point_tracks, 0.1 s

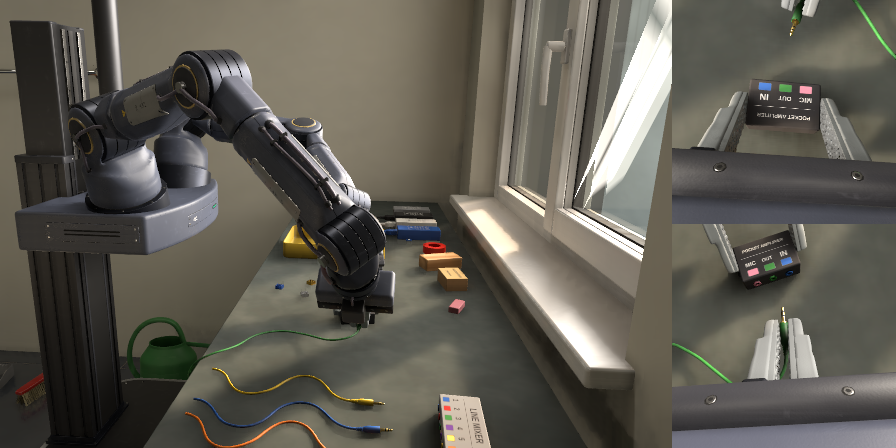R 37 153 834, 8 59 80, 99 6 -15, 7. L 37 150 931, 5 86 -51, -100 0 -9, 59. Camera 391, 2 -97 -24
0: (354.2, 280.7, 0.738)
1: (350.0, 317.3, 0.836)
2: (366.6, 318.7, 0.832)
10: (350.9, 247.3, 0.993)
11: (333.3, 306.4, 0.928)
12: (377.1, 305.7, 0.935)

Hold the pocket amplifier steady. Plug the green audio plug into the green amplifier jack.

0: (365.1, 280.1, 0.745)
1: (354.7, 316.6, 0.842)
2: (367.0, 316.9, 0.842)
10: (351.0, 247.3, 0.993)
11: (336.2, 306.4, 0.928)
12: (374.5, 305.7, 0.935)
